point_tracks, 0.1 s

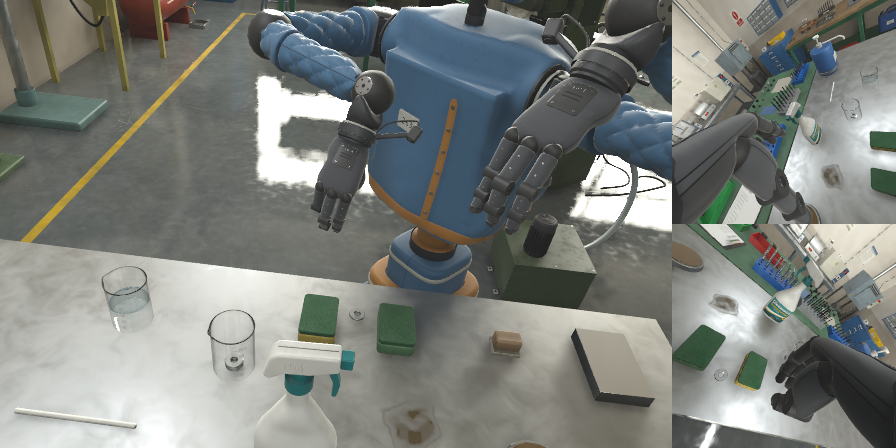R 1 -9 879, -20 72 67, -35 58 -73, 15, tips 17 30 123, 25 61 124, 6 62 124, -13 41 67. L 211 -37 587, -8 80 59, 76 -33 55, 96, tips 17 13 122, 29 -106 123, 6 -107 125, -18 -107 121. Camera 698, 8 -80 -59
0: (350.7, 162.9, 0.798)
1: (339.0, 212.1, 0.891)
2: (332.0, 223.6, 0.866)
3: (0.017, 0.030, 0.123)
4: (0.025, 0.061, 0.124)
5: (0.006, 0.062, 0.124)
6: (-0.013, 0.041, 0.067)
10: (551.2, 92.9, 0.516)
11: (543.3, 177.3, 0.619)
12: (486.8, 206.9, 0.555)
13: (0.017, 0.013, 0.122)
14: (0.029, -0.106, 0.123)
15: (0.006, -0.107, 0.125)
16: (-0.018, -0.107, 0.121)

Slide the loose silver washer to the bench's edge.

0: (362.7, 187.9, 0.812)
1: (347.7, 233.6, 0.904)
2: (342.8, 245.2, 0.880)
3: (0.017, 0.033, 0.122)
5: (0.006, 0.061, 0.124)
6: (-0.013, 0.040, 0.067)
10: (550.9, 92.8, 0.516)
11: (543.1, 177.2, 0.619)
12: (486.6, 206.8, 0.555)
